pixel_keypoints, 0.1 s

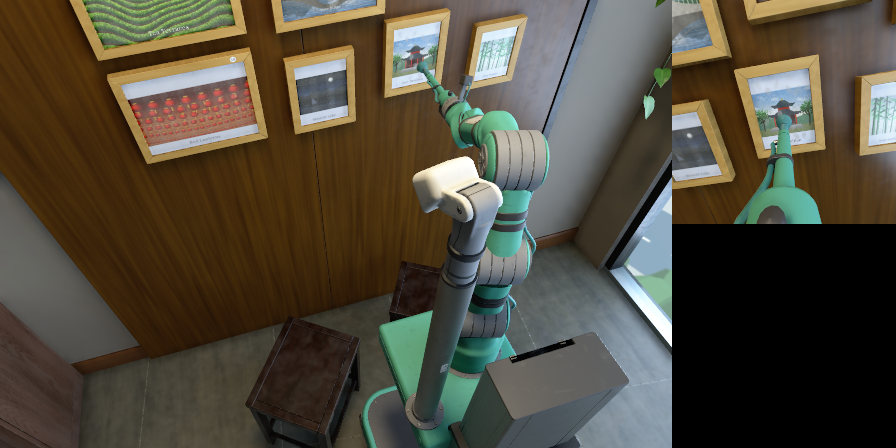R 249 -457 1377, -27 -72 64, 96 -24 14, 40. Camera 2088, -5 -65 -76

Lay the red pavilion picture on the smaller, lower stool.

R599294506574264505593258505
